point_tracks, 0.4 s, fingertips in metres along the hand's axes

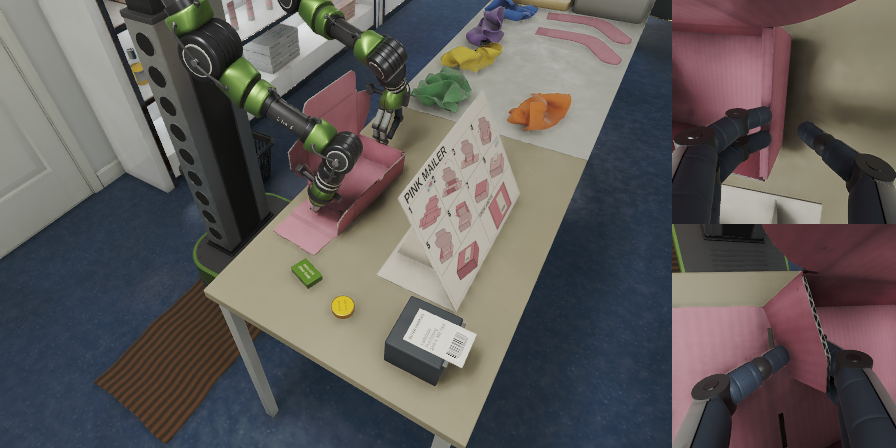R -31 -69 1188, -2 12 99, 57 -81 11, 0, tips 0 -4 142, 12 9 148, -12 12 148. L 140 -243 1246, -11 79 61, 63 -42 66, 22, tips 0 21 146, 12 -19 146, -12 -18 146. Base. Camera 1597, -5 -68 -73
0: (323.2, 187.8, 1.069)
1: (321.1, 199.9, 1.187)
2: (325.4, 193.8, 1.189)
3 thumb: (0.000, -0.004, 0.142)
4 index: (0.012, 0.009, 0.148)
5 middle: (-0.012, 0.012, 0.148)
10: (393.9, 93.5, 1.173)
11: (389.7, 133.0, 1.260)
12: (381.3, 137.4, 1.232)
13 thumb: (0.000, 0.021, 0.146)
14 index: (0.012, -0.019, 0.146)
15 middle: (-0.012, -0.018, 0.146)
base: (0.000, 0.000, 0.000)

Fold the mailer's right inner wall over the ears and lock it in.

0: (322.5, 186.3, 1.068)
1: (320.1, 198.4, 1.186)
2: (324.5, 192.3, 1.188)
3 thumb: (0.000, -0.002, 0.142)
4 index: (0.012, -0.002, 0.144)
5 middle: (-0.012, 0.002, 0.144)
10: (393.0, 99.6, 1.182)
11: (389.6, 137.5, 1.272)
12: (380.3, 142.9, 1.242)
14 index: (0.012, -0.022, 0.149)
15 middle: (-0.012, -0.025, 0.151)
